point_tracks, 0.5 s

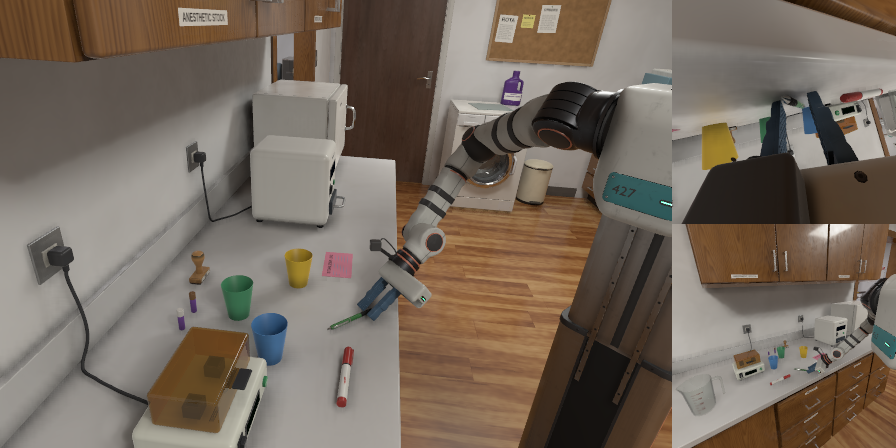R 66 184 981, -69 72 -8, 50 39 -77, 29. Camera 600, 5 -90 -43
0: (400.3, 266.1, 0.991)
1: (358.3, 298.8, 0.999)
2: (370.3, 310.5, 0.962)

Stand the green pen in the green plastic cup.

0: (400.2, 266.4, 0.992)
1: (361.9, 302.7, 0.989)
2: (366.9, 307.4, 0.974)
